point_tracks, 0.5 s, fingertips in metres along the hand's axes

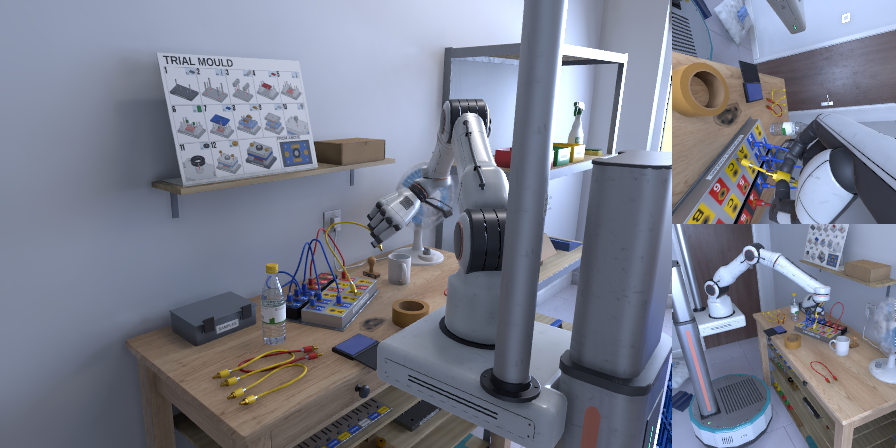R 117 63 1540, -62 67 42, -39 20 -90, 1, tips 24 48 155, 27 77 156, 9 64 89, -15 62 79, -32 60 72. Base. Camera 641, 0 -97 -25
0: (398.7, 217.3, 1.490)
1: (373.8, 242.6, 1.549)
2: (371.6, 244.2, 1.530)
3 thumb: (0.024, 0.048, 0.155)
4 index: (0.027, 0.077, 0.156)
5 middle: (0.009, 0.064, 0.089)
6 ring: (-0.015, 0.062, 0.079)
7 little: (-0.032, 0.060, 0.072)
base: (0.000, 0.000, 0.000)

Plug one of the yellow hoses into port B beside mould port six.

0: (383.1, 230.3, 1.557)
1: (359.9, 254.0, 1.617)
2: (357.7, 255.6, 1.599)
3 thumb: (0.028, 0.078, 0.138)
4 index: (0.033, 0.050, 0.136)
6 ring: (-0.015, 0.062, 0.078)
7 little: (-0.031, 0.060, 0.072)
